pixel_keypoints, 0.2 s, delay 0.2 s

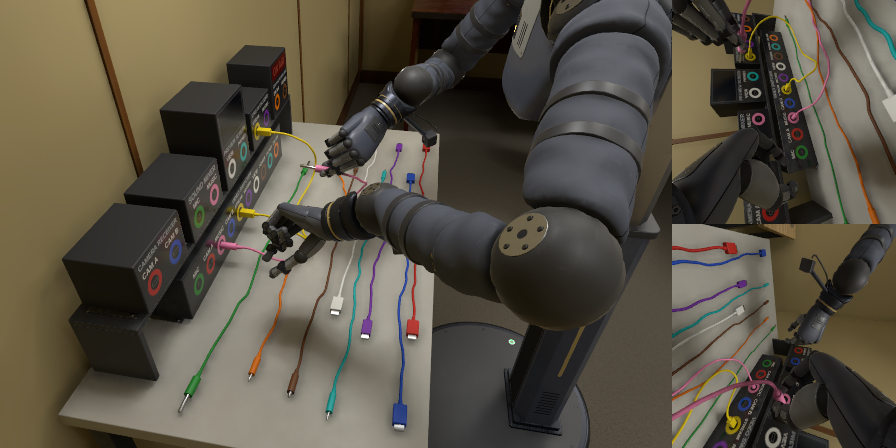R -16 -105 921, -77 40 49, -18 60 -78, 3, tips 13 34 124, 16 58 126, 7 45 64, -10 43 57, -21 42 52. L -102 62 785, -70 69 18, 37 57 -73, 12, tips 15 -27 124, 15 -66 126, 7 -43 74, -10 -40 66, -21 -39 60. Base. Camera 673, 0 -79 -61

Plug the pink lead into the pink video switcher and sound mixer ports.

R511404444461447445458454449t503513496i502488496m500500499r500500499l500500499 L486483498439571494433549498t500500500i500500500m500500500r500500500l500500500 B500500500
